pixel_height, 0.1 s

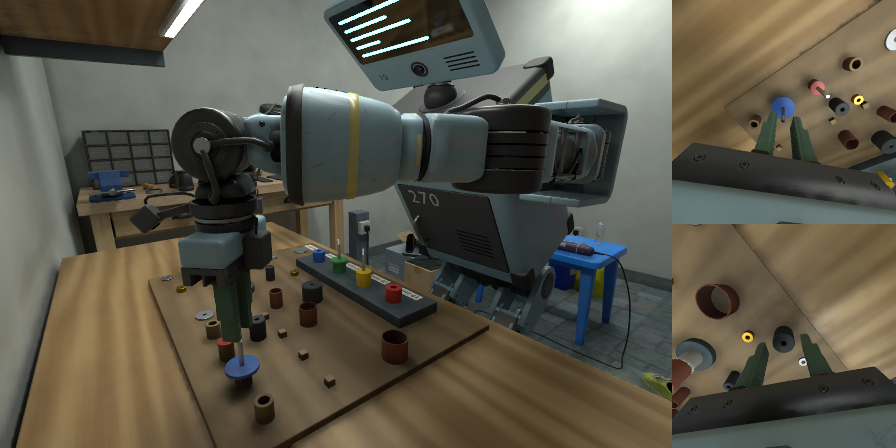R -221 249 779, -1 100 1, -13 -1 99, 46. L -123 215 363, 0 100 0, 18 0 98, 20. Base. Camera 308, -1 25 97, 100 3 0

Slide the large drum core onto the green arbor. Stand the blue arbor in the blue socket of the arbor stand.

R246250043 L238338073
